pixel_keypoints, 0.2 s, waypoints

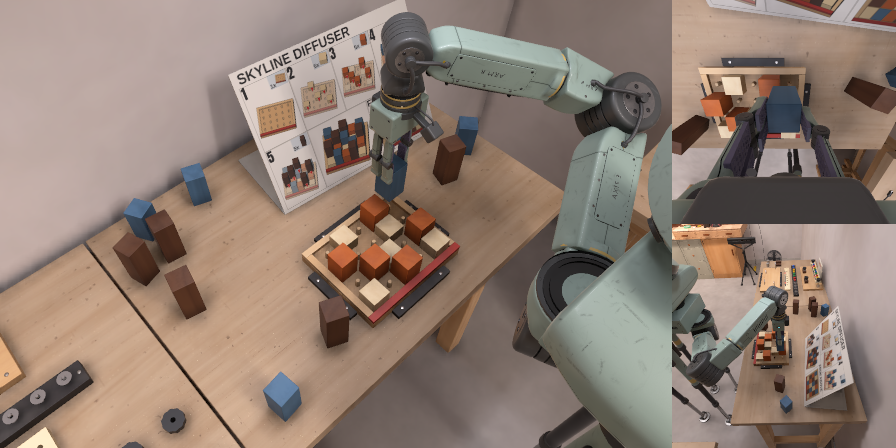R 101 -110 960, 0 59 81, 74 -55 40, 39. Base. Camera 1749, 0 -59 -81

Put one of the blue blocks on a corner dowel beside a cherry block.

R562332518546417519565397514 B500500500
